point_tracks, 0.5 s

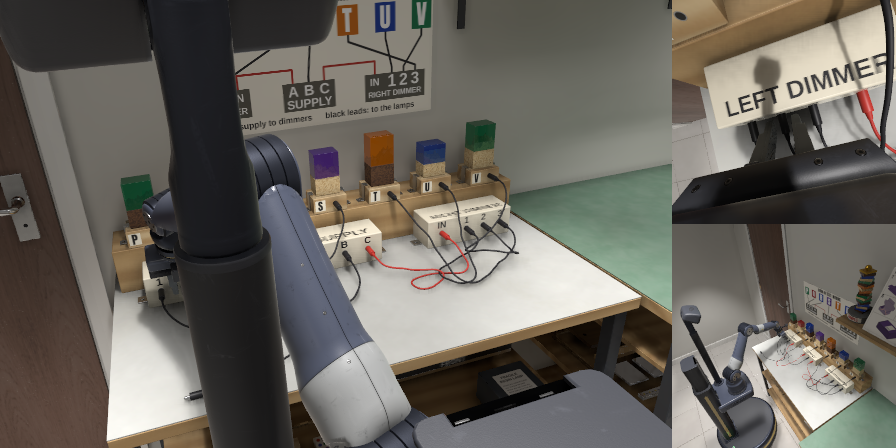R -305 123 1107, -9 65 76, 95 -18 27, 24. Base. Camera 621, -5 -90 -43
0: (175.3, 247.7, 1.017)
1: (171.8, 286.7, 1.101)
2: (194.0, 282.2, 1.113)
base: (0.000, 0.000, 0.000)

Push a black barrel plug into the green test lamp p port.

0: (171.9, 231.6, 0.965)
1: (168.3, 273.9, 1.050)
2: (191.5, 269.2, 1.062)
